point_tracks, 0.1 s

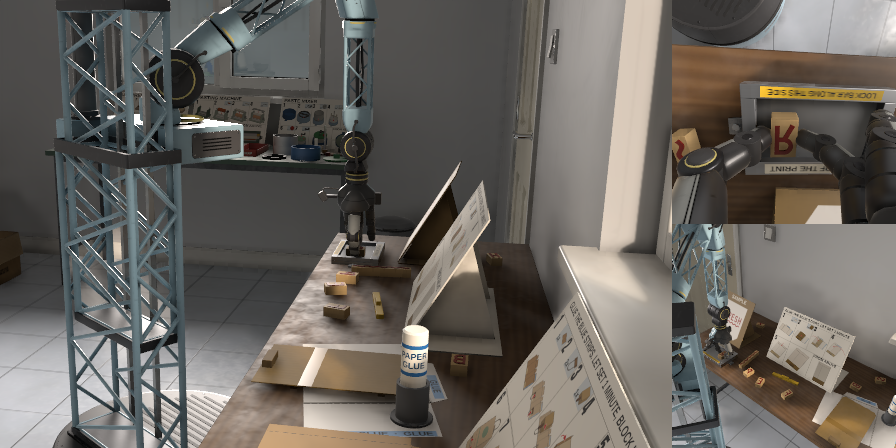R 54 60 2076, 0 96 29, 16 -28 95, 24, tips 0 -25 175, 30 103 173, 0 22 177, -30 103 173. Base. Camera 581, 2 -97 -23
0: (355.7, 202.2, 2.042)
1: (354.0, 247.9, 2.055)
2: (356.2, 242.8, 2.097)
3: (0.000, -0.025, 0.175)
4: (0.030, 0.103, 0.173)
5: (0.000, 0.022, 0.177)
6: (-0.030, 0.103, 0.173)
base: (0.000, 0.000, 0.000)

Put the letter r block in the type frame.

0: (355.5, 202.4, 2.041)
1: (354.2, 247.3, 2.061)
2: (355.7, 243.8, 2.090)
3: (0.000, -0.024, 0.175)
5: (0.000, 0.020, 0.176)
